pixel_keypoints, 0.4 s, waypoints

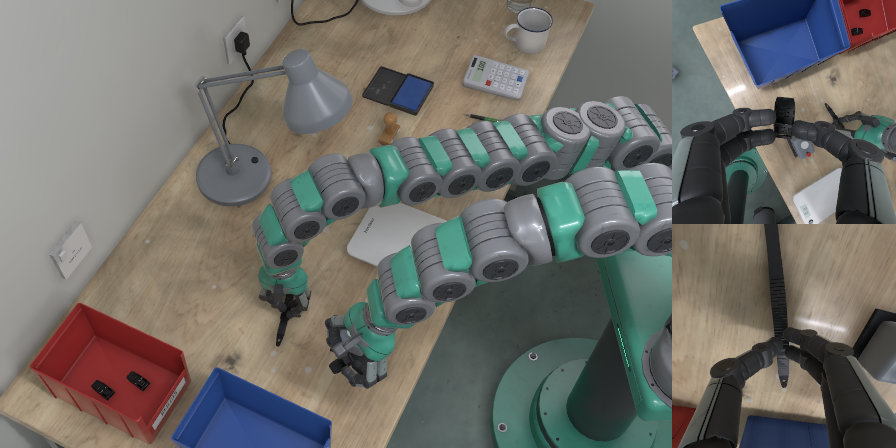R -96 164 1664, 2 58 82, 98 13 -12, 1, tips 0 -10 145, 12 8 147, -12 8 147. L 13 226 1374, -36 56 74, -59 -76 29, 15, tips 0 16 129, 12 -16 131, -12 -16 131. Camera 1502, -1 -57 -82

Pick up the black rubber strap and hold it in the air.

R459531469451583469465587469t500509496i500493497m500492497 L535651500502696498510710501t500495498i500506497m500504499
